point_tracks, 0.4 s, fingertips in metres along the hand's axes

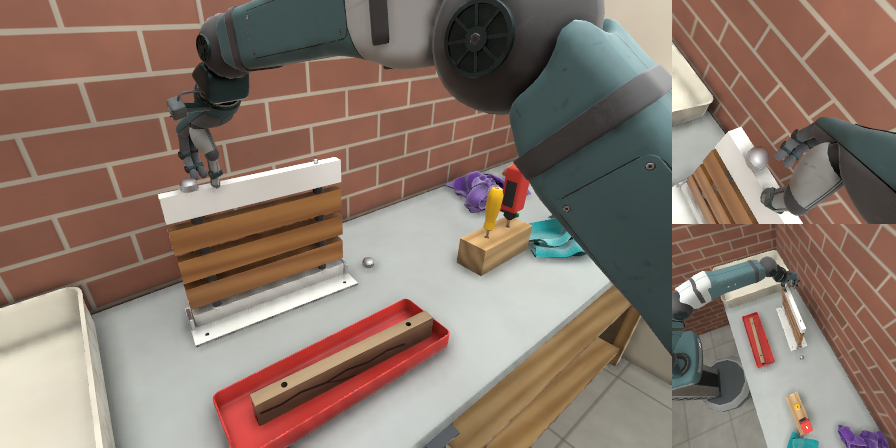R -226 -84 635, 2 85 52, -73 -34 59, 39, tips 15 20 124, 24 73 125, 6 73 125. Base. Camera 527, -3 -88 -48
0: (189.1, 103.9, 0.573)
1: (214.2, 179.2, 0.618)
2: (196.5, 170.3, 0.653)
3 thumb: (0.015, 0.020, 0.124)
4 index: (0.024, 0.073, 0.125)
5 middle: (0.006, 0.073, 0.125)
base: (0.000, 0.000, 0.000)

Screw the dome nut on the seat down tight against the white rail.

0: (166.9, 110.1, 0.545)
1: (205.3, 182.1, 0.608)
2: (181.0, 174.9, 0.633)
